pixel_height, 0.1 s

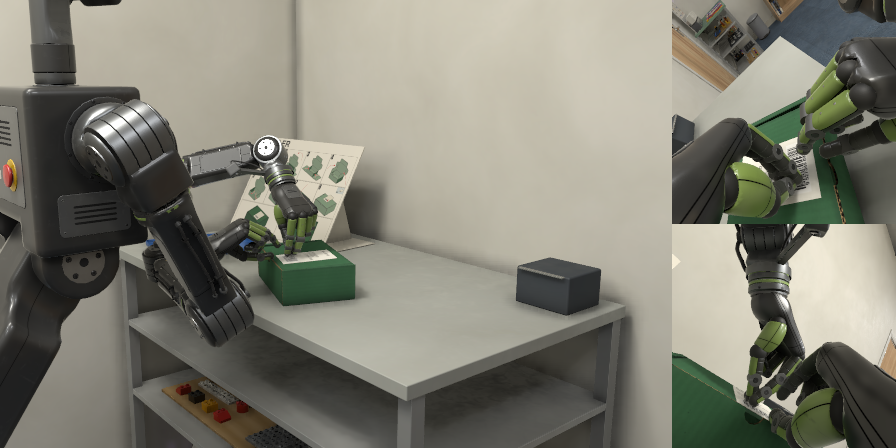R -134 351 1422, 84 46 28, 44 -89 13, 1, tips 15 37 123, 15 64 126, 7 43 74, -10 41 66, -21 39 60. L -94 357 1458, 2 100 -2, -55 2 83, 0, tips 16 -46 122, 25 -48 124, 8 -48 124, -10 -43 55, -22 -42 50. Base. Camera 442, 0 20 98, 100 0 0

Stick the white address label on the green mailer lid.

R271255080498500501539t500461502i500500500m500500500r500500499l500500500 L290253080500500501500t499501499i499499500m497499500r500499499l500500499 B500500500
